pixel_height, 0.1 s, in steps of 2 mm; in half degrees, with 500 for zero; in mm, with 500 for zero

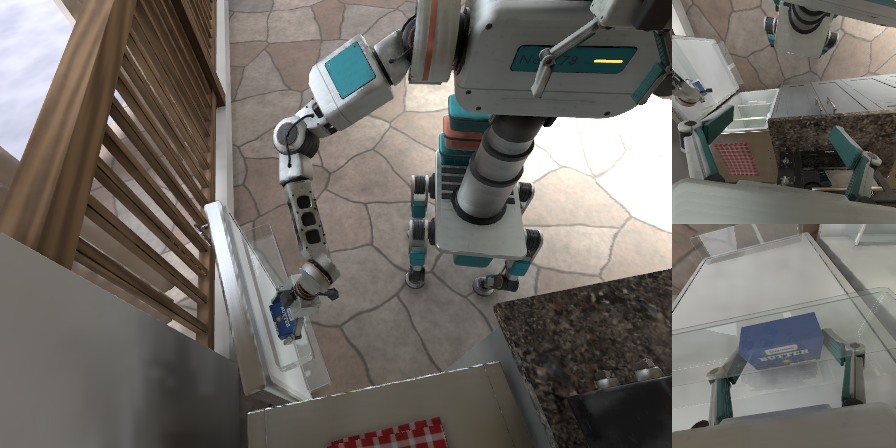R -228 994 284, -51 84 -20, 36 0 -93, 116. L 382 414 476, -5 99 -13, 99 3 -15, 144. Camera 1663, -6 85 52, 100 7 0

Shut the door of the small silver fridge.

R281318340500500500500 L584097624
